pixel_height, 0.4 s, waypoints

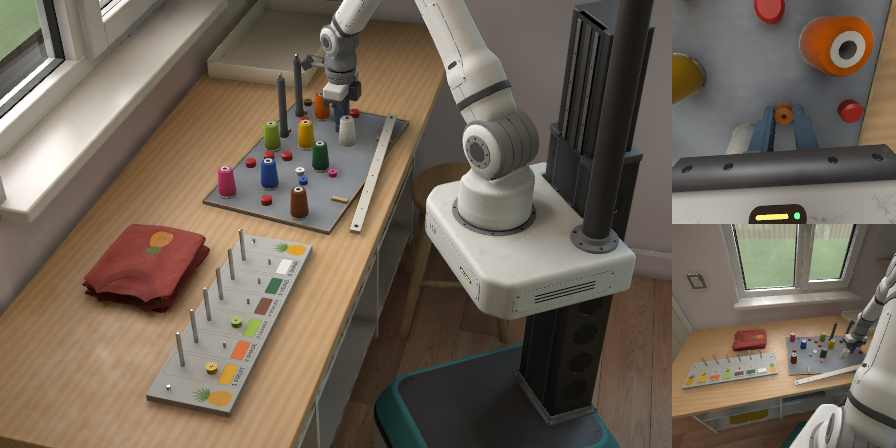R -11 1152 1939, 1 100 0, 37 0 93, 19. Base. Camera 1176, -1 60 80, 100 2 0

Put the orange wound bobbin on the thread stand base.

R325103093501500501496
